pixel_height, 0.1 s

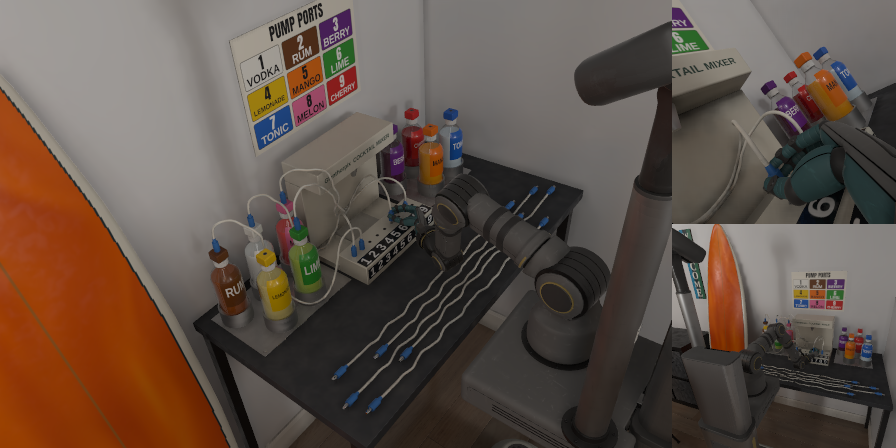R 50 979 1270, -89 7 44, 43 -12 89, 8, tips 14 29 105, 20 49 105, 5 50 105. Base. Camera 1072, -7 62 78, 99 11 0

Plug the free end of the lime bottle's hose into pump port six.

R392214088502500499492t501521492i498490496m499490495 B500500500
